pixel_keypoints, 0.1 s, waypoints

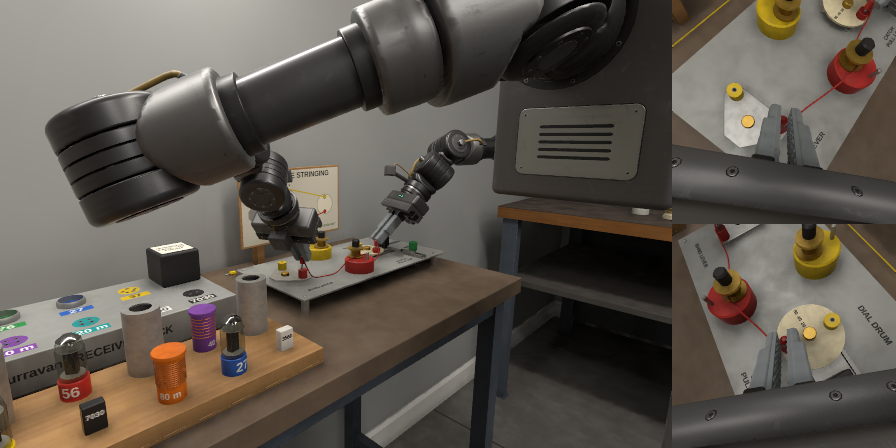R 99 30 967, -64 75 -14, -42 -19 89, 8. L -66 58 811, 22 60 77, 94 7 -33, 9. Base. Camera 309, 0 -98 -21

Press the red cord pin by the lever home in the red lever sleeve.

R573463500544522505539519497 L446491500470549501461547497 B500500500
